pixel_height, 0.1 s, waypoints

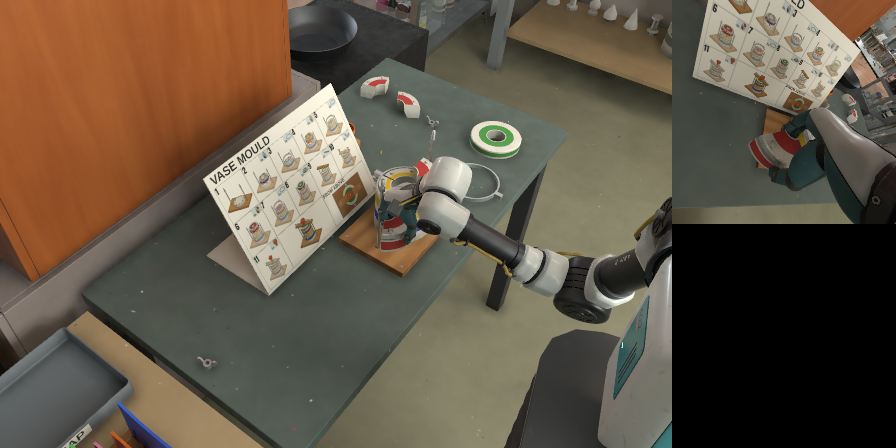R 132 979 920, 2 100 -5, -56 5 83, 40, tips 15 19 124, 24 73 125, 7 74 125, -10 42 56, -22 41 51. Base. Camera 1148, 0 72 69, 100 0 0

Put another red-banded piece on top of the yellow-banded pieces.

R407198209504524498486t501520496i500489498m499490497r501500500l500500500 B500500499
